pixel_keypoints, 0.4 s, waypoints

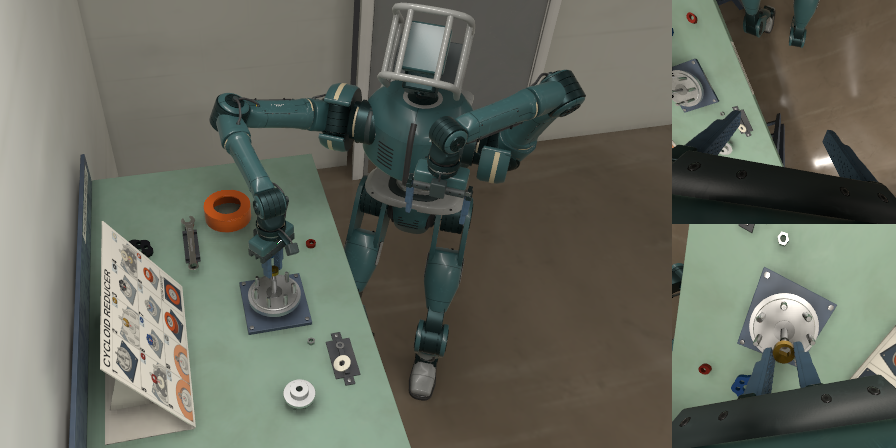R -153 108 1745, -3 73 68, -62 52 -58, 27. L 221 -27 1589, -3 73 68, 96 22 -20, 110. Base. Camera 1408, 3 -73 -68

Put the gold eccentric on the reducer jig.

R435515505440565500434571509 L605417500 B500500500
